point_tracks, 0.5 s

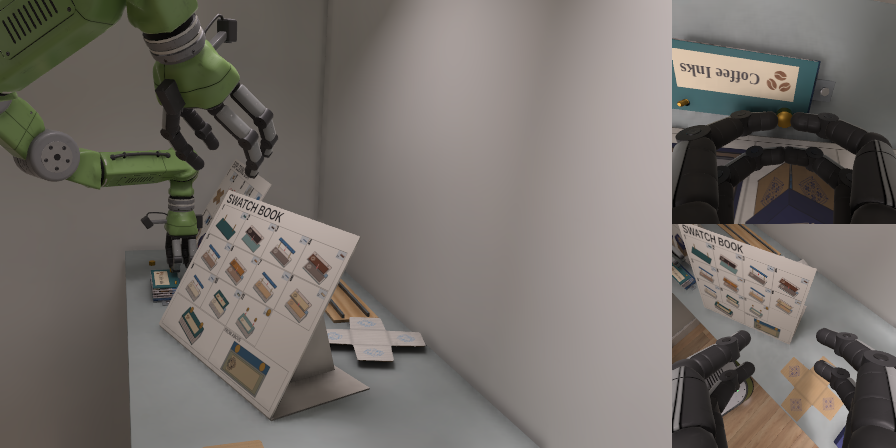R -130 -86 778, 23 67 71, 89 15 -43, 63, tips 18 -40 147, 18 40 147, -18 40 147, -18 -40 147. L -367 111 1508, -6 97 23, -41 -23 88, 10, tips 19 13 130, 18 -13 130, -18 -5 129, -18 7 130. Base. Camera 496, 6 -97 -22
0: (190.3, 70.8, 0.692)
1: (201.8, 149.3, 0.796)
2: (257.4, 156.4, 0.760)
3: (0.018, -0.040, 0.147)
4: (0.018, 0.040, 0.147)
5: (-0.018, 0.040, 0.147)
6: (-0.018, -0.040, 0.147)
10: (180.3, 220.6, 1.481)
11: (178.9, 268.0, 1.521)
12: (181.4, 271.7, 1.494)
13: (0.019, 0.013, 0.130)
14: (0.018, -0.013, 0.130)
15: (-0.018, -0.005, 0.129)
16: (-0.018, 0.007, 0.130)
base: (0.000, 0.000, 0.000)

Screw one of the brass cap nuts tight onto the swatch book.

0: (190.4, 70.8, 0.693)
1: (201.6, 149.2, 0.796)
2: (257.7, 156.4, 0.760)
5: (-0.018, 0.039, 0.146)
6: (-0.018, -0.039, 0.147)
10: (180.0, 221.9, 1.475)
11: (180.1, 270.0, 1.512)
12: (179.2, 272.6, 1.493)
13: (0.018, 0.008, 0.127)
14: (0.018, -0.005, 0.126)
15: (-0.018, 0.003, 0.125)
16: (-0.018, -0.001, 0.125)
